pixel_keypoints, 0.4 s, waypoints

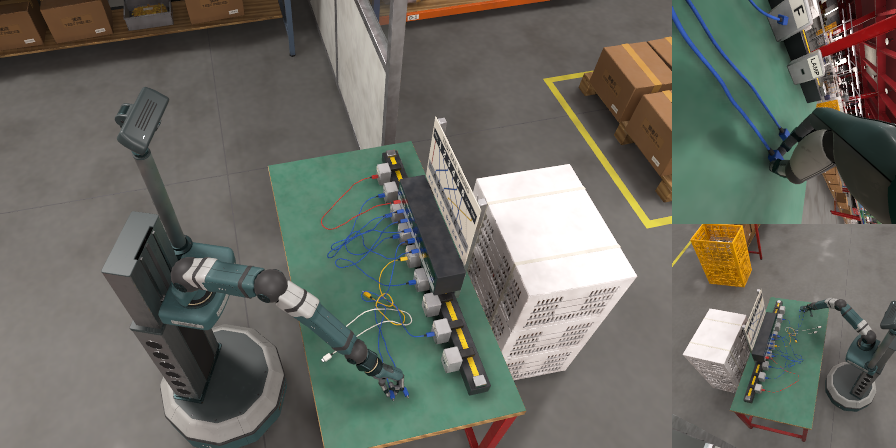R 189 567 1898, 7 89 46, 99 -11 6, 1, tips 15 35 124, 16 57 125, 6 44 71. Base. Camera 1874, -2 -60 -80

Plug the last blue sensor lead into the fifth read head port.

R554707498553749498556749498t504532485i506468483m500500494 B500500500
